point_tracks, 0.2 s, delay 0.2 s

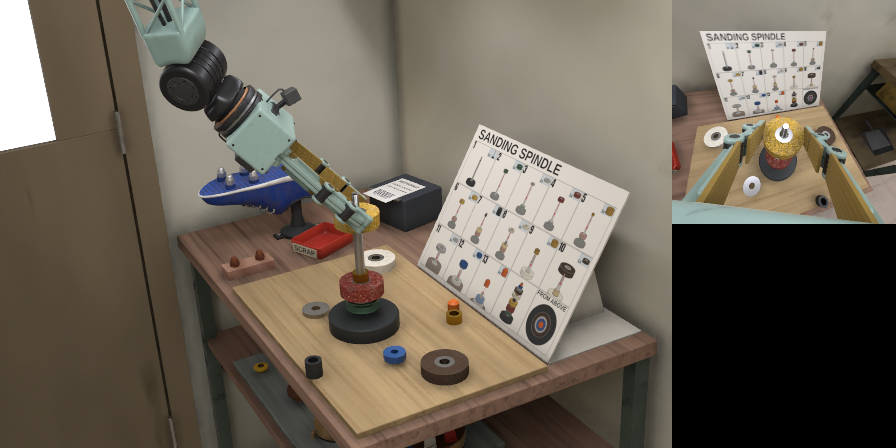R 28 -27 1579, 73 60 33, 8 40 -91, 74. Camera 858, -8 -91 -41
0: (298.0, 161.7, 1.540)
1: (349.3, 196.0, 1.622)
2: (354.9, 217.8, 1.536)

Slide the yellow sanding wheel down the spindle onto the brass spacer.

0: (302.1, 204.1, 1.570)
1: (352.3, 236.1, 1.650)
2: (357.8, 258.8, 1.568)
